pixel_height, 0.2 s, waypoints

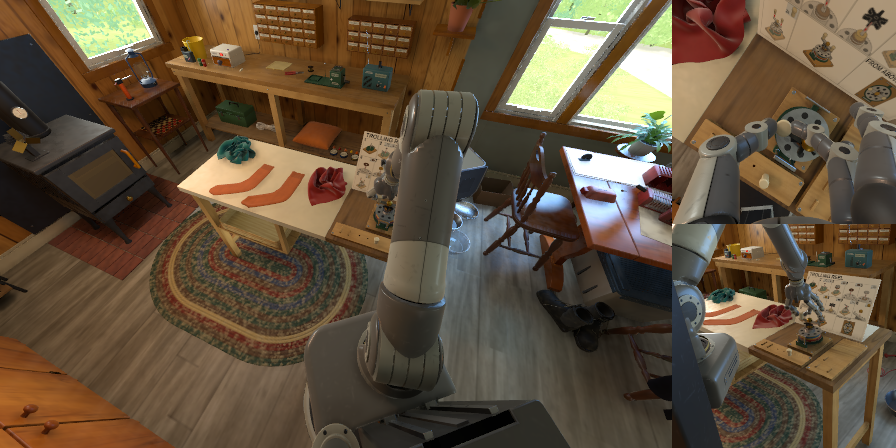R 198 748 731, -6 92 38, 99 0 15, 15, tips 0 -21 175, 30 95 176, 0 18 177, -30 95 176. Base. Camera 894, 0 79 61, 100 0 0

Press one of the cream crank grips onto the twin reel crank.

R379195150500500500485t500514495i500500500m500479491r500500500 B500500500
